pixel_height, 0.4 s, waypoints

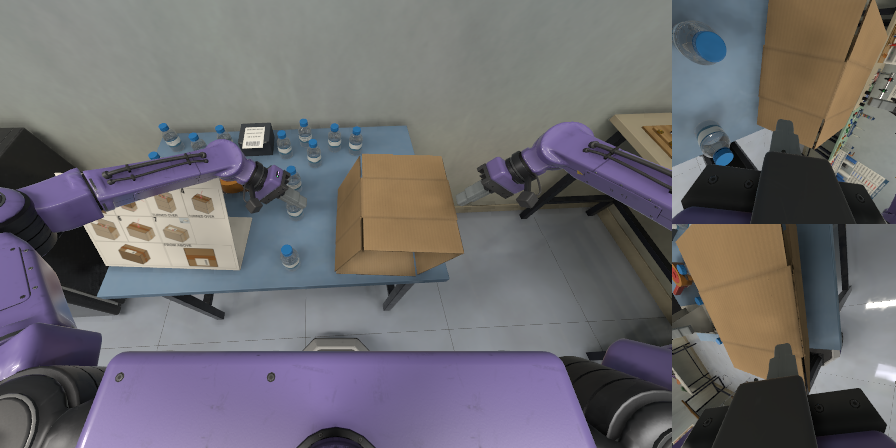R 320 526 375, -53 85 2, 84 53 -3, 0. L -92 559 388, 70 71 -3, 71 -70 -3, 0. Base. Head 0 60. Camera 758, 0 87 50, 100 0 0

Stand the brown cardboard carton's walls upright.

R493199231501500521500 L315203193500500498501 B500500500
